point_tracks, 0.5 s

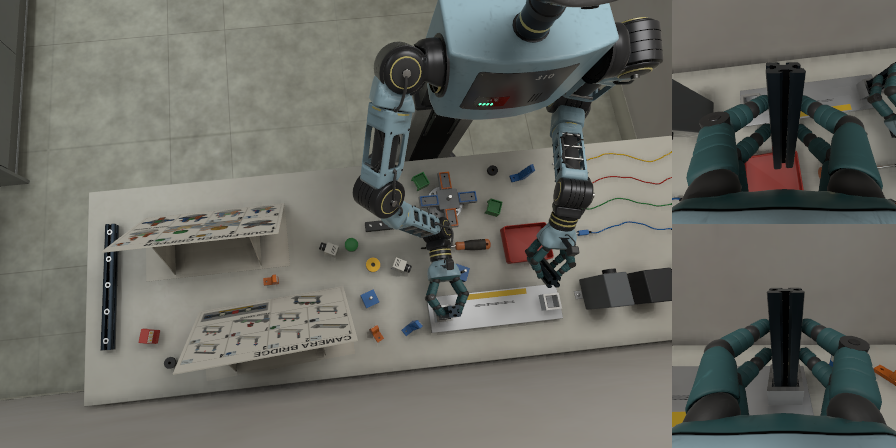R 303 231 1195, 11 96 -24, -99 10 -4, 28, tips 19 -20 131, 19 24 131, -19 24 131, -19 -21 131. L 536 117 1144, -4 85 52, -100 -5 0, 23, tips 19 19 130, 19 -20 130, -19 -20 131, -19 19 131. Base. Camera 1315, 1 -24 -97
0: (441.1, 265.0, 1.224)
1: (457.3, 308.3, 1.196)
2: (439.6, 310.2, 1.194)
3: (0.019, -0.020, 0.131)
4: (0.019, 0.024, 0.131)
5: (-0.019, 0.024, 0.131)
6: (-0.019, -0.021, 0.131)
10: (558.7, 229.1, 1.082)
11: (536.1, 268.4, 1.144)
12: (553.0, 269.2, 1.144)
13: (0.019, 0.019, 0.130)
14: (0.019, -0.020, 0.130)
15: (-0.019, -0.020, 0.131)
16: (-0.019, 0.019, 0.131)
base: (0.000, 0.000, 0.000)

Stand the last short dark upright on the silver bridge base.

0: (441.1, 265.0, 1.224)
1: (462.9, 307.7, 1.197)
2: (433.9, 310.8, 1.194)
3: (0.019, -0.038, 0.131)
4: (0.019, 0.038, 0.131)
5: (-0.019, 0.038, 0.131)
6: (-0.019, -0.038, 0.131)
10: (558.7, 229.1, 1.082)
11: (539.1, 268.5, 1.144)
12: (550.1, 269.0, 1.144)
13: (0.019, -0.008, 0.118)
14: (0.019, 0.024, 0.099)
15: (-0.019, 0.027, 0.095)
16: (-0.019, -0.025, 0.101)
